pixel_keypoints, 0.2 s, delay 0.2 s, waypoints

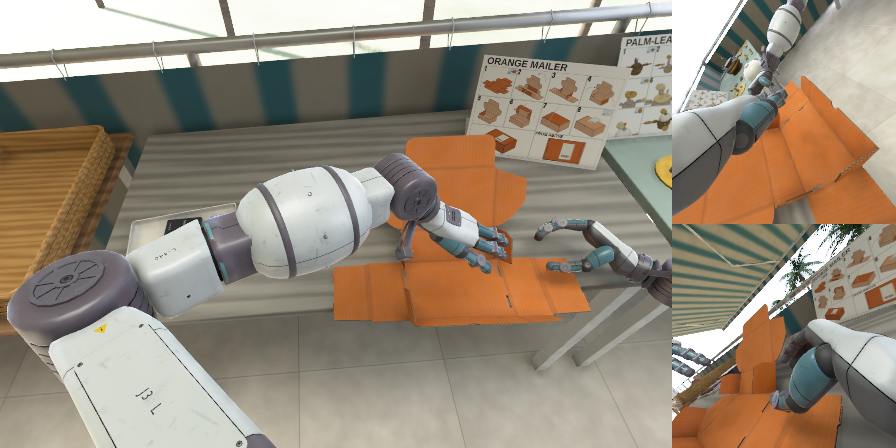R 497 59 882, -95 22 24, -11 -92 38, 56, tips 21 20 153, 30 96 155, 6 96 155. L 213 59 786, -3 44 90, -100 0 -3, 35, tips 72 -128 92, 38 -177 119, 6 -189 126. Base. Camera 1590, -4 -63 -78

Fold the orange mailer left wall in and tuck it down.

R745514548695543535687510549t500500500i500500500m500501500 L619504501589541501612541500t500500500i500500500m499499499 B500500500
